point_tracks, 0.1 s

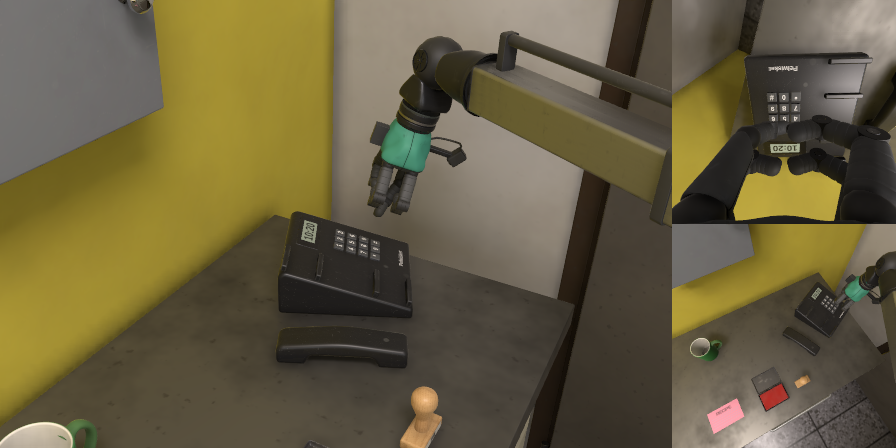R 68 -24 1144, -31 81 49, -5 50 -86, 0, tips 1 0 147, 18 11 108, -18 11 109, -18 -11 108. Camera 669, 2 -86 -50
0: (406.1, 140.9, 1.084)
1: (378.7, 204.8, 1.152)
2: (378.7, 211.0, 1.135)
3: (0.001, 0.000, 0.147)
4: (0.018, 0.011, 0.108)
5: (-0.018, 0.011, 0.109)
6: (-0.018, -0.011, 0.108)

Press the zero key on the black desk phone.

0: (406.5, 123.7, 1.071)
1: (379.5, 189.6, 1.139)
2: (379.5, 195.7, 1.121)
6: (-0.018, -0.012, 0.108)
